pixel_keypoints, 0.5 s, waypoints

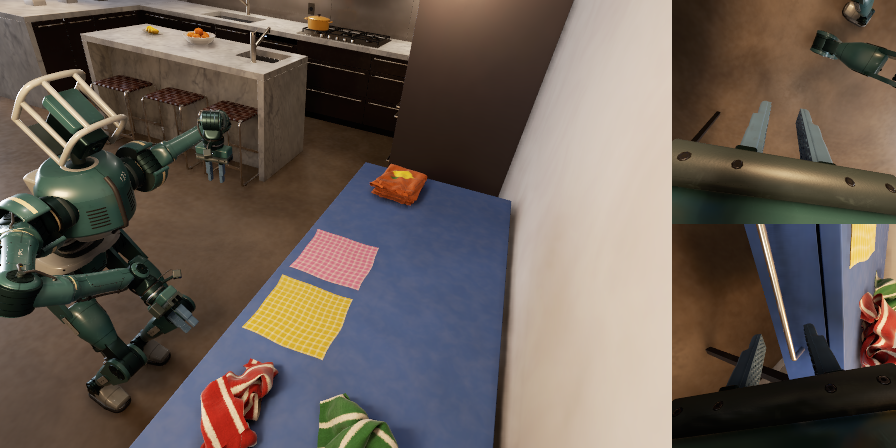R -427 294 1164, 69 71 13, 62 -49 -61, 45. L -419 -162 1398, -10 81 58, -98 -19 10, 31. Base. Camera 1761, 10 -81 -57

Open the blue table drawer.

R334612508360658508368650513 L378383500 B500500500
